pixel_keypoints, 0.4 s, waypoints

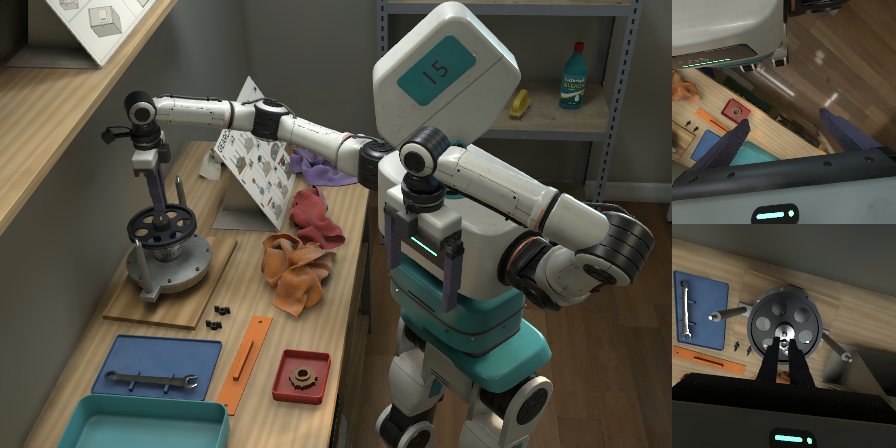R -423 -50 1881, 4 80 60, 4 -60 80, 16. L 143 97 1319, 4 79 61, 60 47 -65, 128. Base. Camera 1330, -4 -79 -61

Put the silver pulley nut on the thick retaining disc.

R314414505321481507324471504 L585500500 B500500500
